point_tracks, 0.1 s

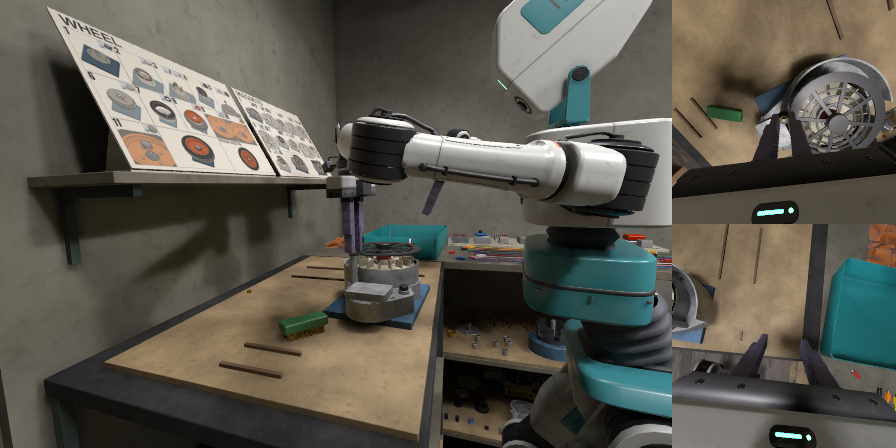R 323 -48 1115, -32 91 25, 37 -12 92, 60. L 42 55 749, 3 99 11, 65 -10 75, 17. Base. Camera 1153, -3 -99 -11
0: (440.1, 177.2, 1.086)
1: (425.1, 210.4, 1.078)
2: (427.5, 208.6, 1.152)
10: (351.2, 195.3, 0.736)
11: (357.2, 244.8, 0.763)
12: (347.6, 247.2, 0.735)
base: (0.000, 0.000, 0.000)

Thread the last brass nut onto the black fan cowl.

0: (440.1, 177.1, 1.086)
1: (425.2, 210.3, 1.079)
2: (427.6, 208.5, 1.152)
10: (348.2, 188.9, 0.737)
11: (353.7, 238.5, 0.766)
12: (344.5, 240.8, 0.737)
